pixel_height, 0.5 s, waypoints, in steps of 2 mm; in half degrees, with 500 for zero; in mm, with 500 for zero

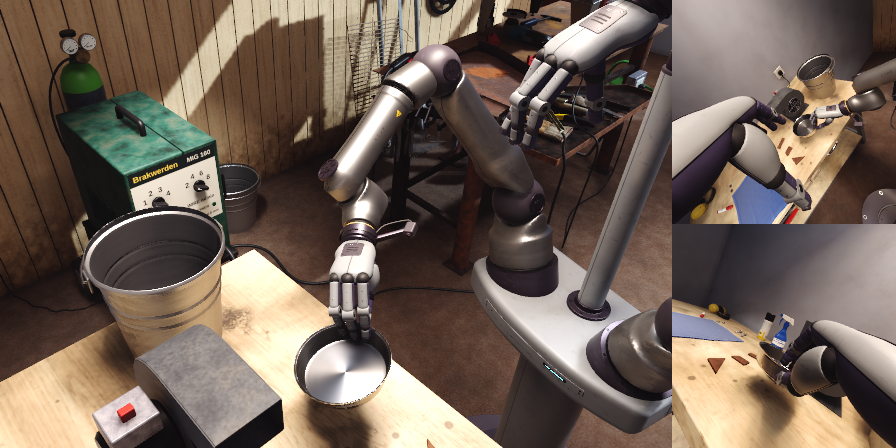R 48 674 613, 6 77 -63, -29 -60 -75, 0, tips 17 47 136, 23 61 138, 6 58 138, -13 61 133. L 280 319 643, 0 100 0, 94 0 34, 106, tips 17 12 136, 28 -115 137, 6 -116 138, -18 -116 134. Camera 1681, 0 60 80, 100 -1 0

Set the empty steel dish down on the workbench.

R362362469503493513501t497530485i498474487m500492496r500495498 L555121681
